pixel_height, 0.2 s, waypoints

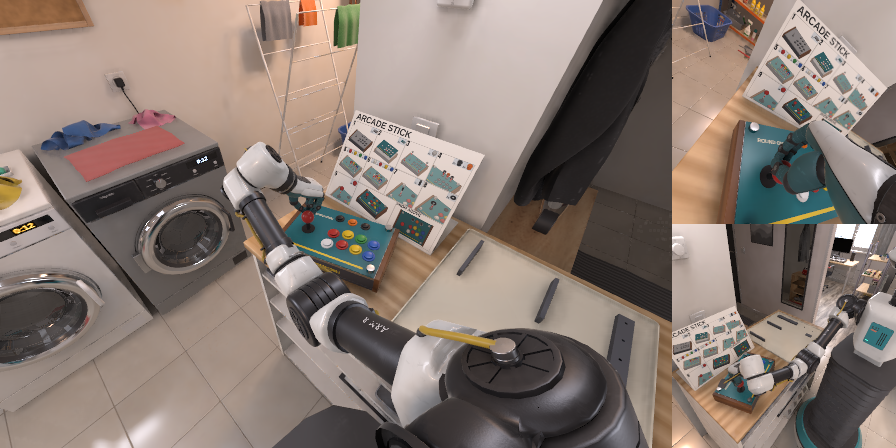R -74 494 570, 0 100 2, 78 -1 62, 1, tips 26 45 120, 23 57 124, 7 65 126, -10 43 56, -22 42 51. Base. Head -38 42. Camera 611, 1 69 73, 100 -2 0

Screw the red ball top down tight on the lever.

R305212113498500500523t490479505i501513501m499505499r500499505l501498506 B500500500
